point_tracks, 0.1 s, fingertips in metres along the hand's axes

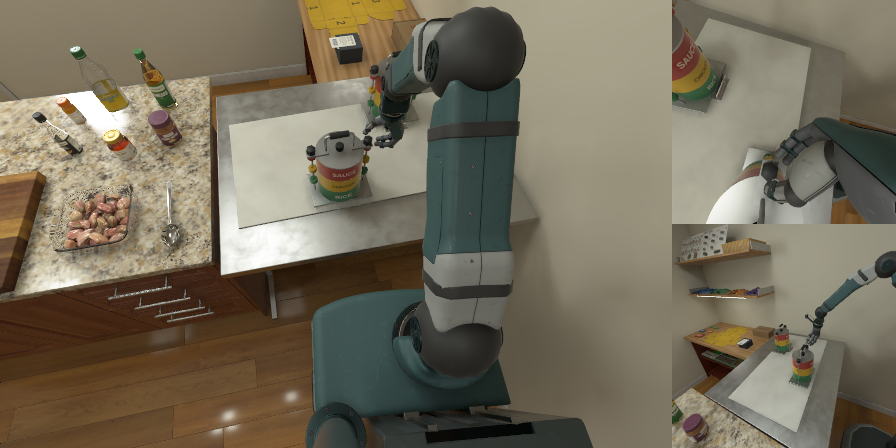R 108 -256 907, -58 9 81, 76 40 51, 34, tips 15 23 124, 24 71 125, 7 71 126. Base. Head -4 62. Camera 934, 0 -47 -88
0: (403.5, 120.4, 0.810)
1: (365.5, 130.1, 0.894)
2: (378.5, 140.2, 0.921)
3 thumb: (0.015, 0.023, 0.124)
4 index: (0.024, 0.071, 0.125)
5 middle: (0.007, 0.071, 0.126)
base: (0.000, 0.000, 0.000)
head: (-0.074, 1.086)

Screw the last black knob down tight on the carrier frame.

0: (404.1, 112.5, 0.820)
1: (365.8, 132.2, 0.894)
2: (378.9, 136.5, 0.927)
3 thumb: (0.015, 0.022, 0.124)
